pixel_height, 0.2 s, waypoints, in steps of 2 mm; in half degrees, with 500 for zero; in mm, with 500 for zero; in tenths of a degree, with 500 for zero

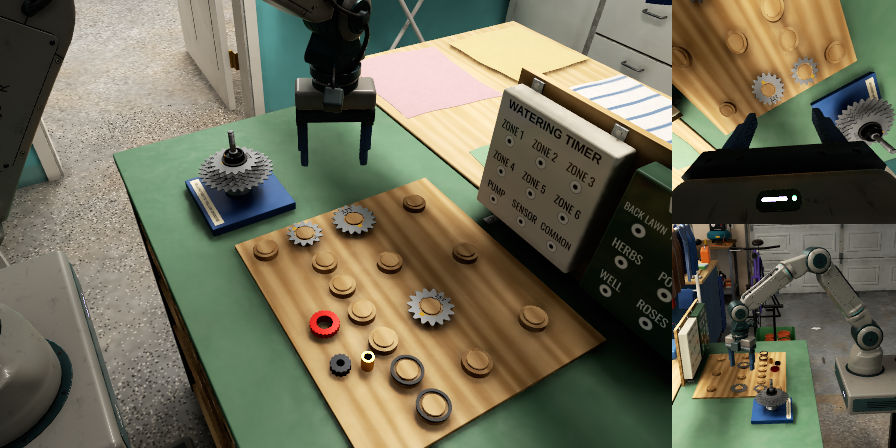R 3 464 667, 0 100 0, -100 0 -5, 79. Base. Camera 1461, 1 67 74, 100 -1 0

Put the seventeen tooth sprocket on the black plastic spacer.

R353180479500496500500 B500500500
